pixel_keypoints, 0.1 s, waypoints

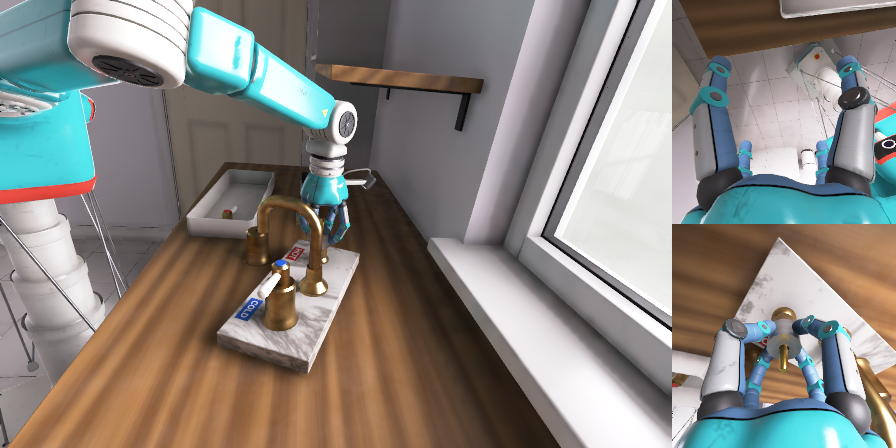R -28 22 626, -9 90 44, -42 37 -83, 29, tips 0 -21 122, 21 0 122, 0 21 122, -21 0 122. L -430 -408 933, -9 90 44, 67 38 -64, 126, tips 0 73 123, 73 0 123, 0 -73 123, -73 0 123. Base. Camera 379, 9 -89 -44

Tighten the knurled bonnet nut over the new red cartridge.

R489427499490507504479524495t500498500i501500500m500501500r499500500 L346216500361291500342284500 B499500500
